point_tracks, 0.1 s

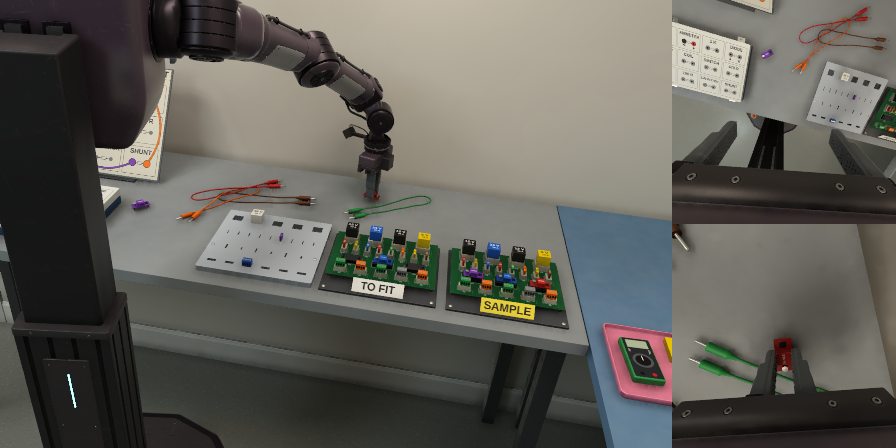R 97 -88 1697, -6 85 52, 49 -43 76, 17. L -393 -344 1298, -6 85 52, 100 5 3, 110. Base. Camera 824, 6 -85 -52
0: (375.5, 148.8, 1.635)
1: (368.2, 192.7, 1.683)
2: (374.3, 187.3, 1.711)
10: (136.1, -7.4, 1.235)
11: (174.1, 55.8, 1.300)
12: (109.8, 51.9, 1.295)
base: (0.000, 0.000, 0.000)

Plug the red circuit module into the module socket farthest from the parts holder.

0: (377.5, 139.8, 1.613)
1: (371.3, 183.3, 1.668)
2: (374.9, 180.5, 1.682)
